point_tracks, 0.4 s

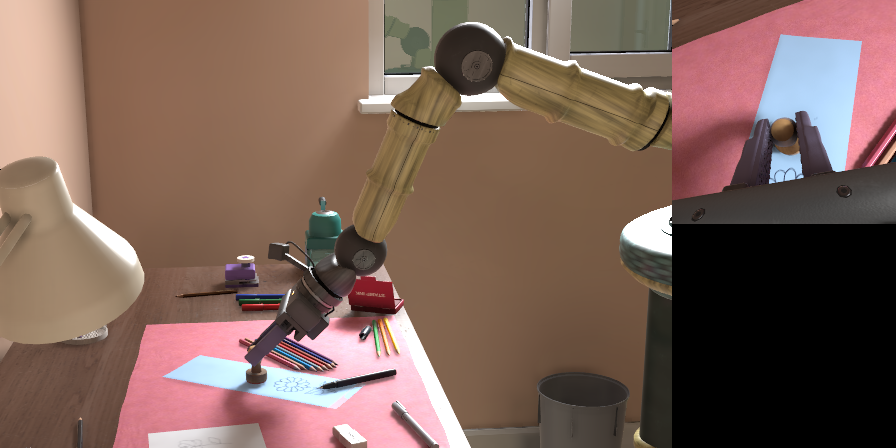R -119 191 1548, -70 69 19, 4 -23 97, 23. Camera 593, -1 -97 -23
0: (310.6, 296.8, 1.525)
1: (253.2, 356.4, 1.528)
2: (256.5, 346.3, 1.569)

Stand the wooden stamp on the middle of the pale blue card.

0: (311.8, 296.6, 1.525)
1: (255.6, 353.8, 1.538)
2: (257.1, 349.0, 1.558)
